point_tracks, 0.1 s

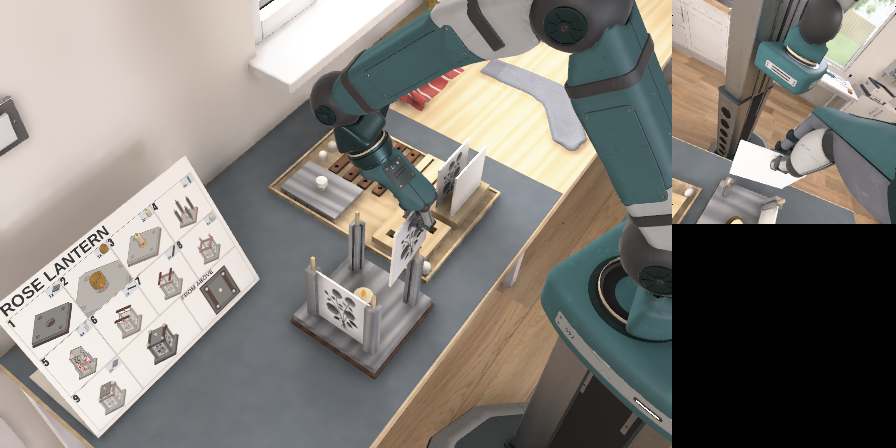R 121 -15 1108, 14 46 88, 69 59 -42, 0, tips 14 38 125, 24 50 126, 7 55 125. Base. Camera 1197, -1 -64 -77
0: (409.6, 172.3, 1.003)
1: (408.9, 209.3, 1.112)
2: (418.5, 217.0, 1.104)
3: (0.014, 0.038, 0.125)
4: (0.024, 0.050, 0.126)
5: (0.007, 0.055, 0.125)
base: (0.000, 0.000, 0.000)

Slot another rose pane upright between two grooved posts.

0: (410.3, 171.7, 1.003)
1: (409.6, 208.7, 1.112)
2: (419.1, 216.3, 1.104)
3: (0.016, 0.045, 0.123)
4: (0.023, 0.050, 0.125)
5: (0.006, 0.052, 0.124)
base: (0.025, 0.000, -0.033)
